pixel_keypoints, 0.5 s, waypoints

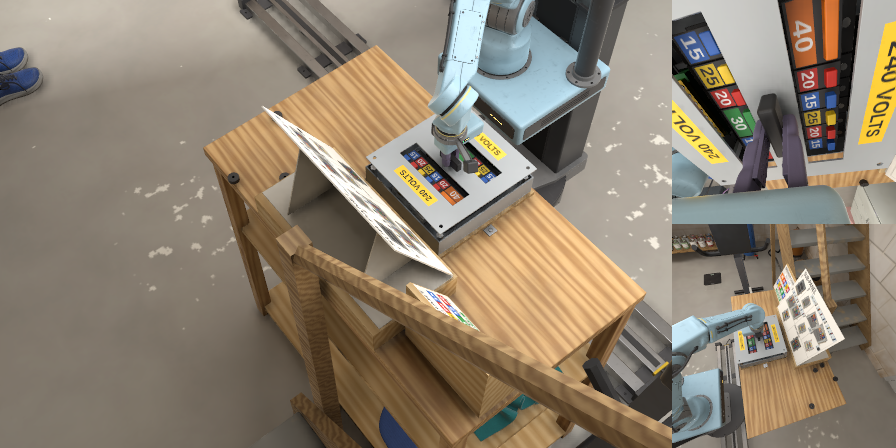R 242 -139 1846, 6 54 84, -81 52 -28, 13. Base. Camera 1613, -6 -54 -84

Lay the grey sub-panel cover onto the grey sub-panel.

R612351502613400501606407503 B500500500
